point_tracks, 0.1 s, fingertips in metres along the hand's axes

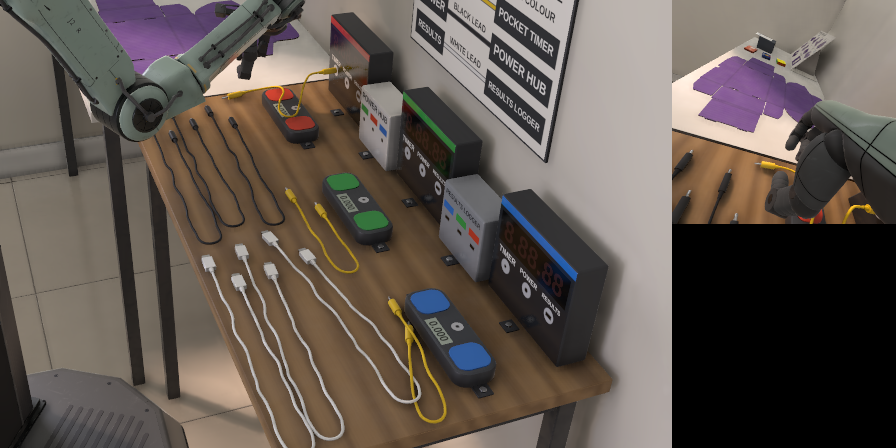R -189 -309 1889, -25 76 60, -14 -65 75, 22, tips 22 27 129, 23 84 130, 8 53 90, -13 49 80. Base. Camera 1702, 4 -82 -57
0: (251.8, 12.6, 1.817)
1: (240.3, 72.1, 1.873)
2: (239.0, 61.0, 1.905)
3 thumb: (0.022, 0.027, 0.129)
4 index: (0.023, 0.084, 0.130)
5 middle: (0.008, 0.053, 0.090)
6 ring: (-0.013, 0.049, 0.080)
base: (0.000, 0.000, 0.000)

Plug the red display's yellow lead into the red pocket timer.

0: (257.0, 17.8, 1.837)
1: (243.4, 76.3, 1.891)
2: (241.3, 67.4, 1.918)
3 thumb: (0.022, 0.032, 0.129)
4 index: (0.022, 0.079, 0.130)
5 middle: (0.008, 0.053, 0.089)
6 ring: (-0.014, 0.049, 0.080)
